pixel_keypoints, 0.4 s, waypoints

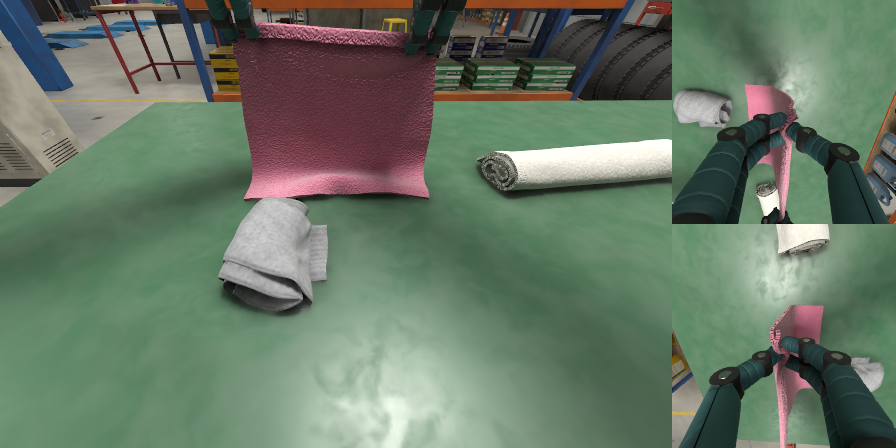R 98 -212 296, -2 68 74, 2 74 -68, 0, tips 0 -10 146, 12 5 147, -12 6 147. L -105 -222 287, 3 68 73, 1 -73 68, 0, tips 0 11 146, 12 -5 147, -12 -5 146. Base. Head 0 43. Camera 1038, 0 -73 -68

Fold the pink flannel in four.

R605093669573250610578255614t500524486i500481490m500481490 L381084674416231611412237614t500476487i500518490m500518491 B500500500
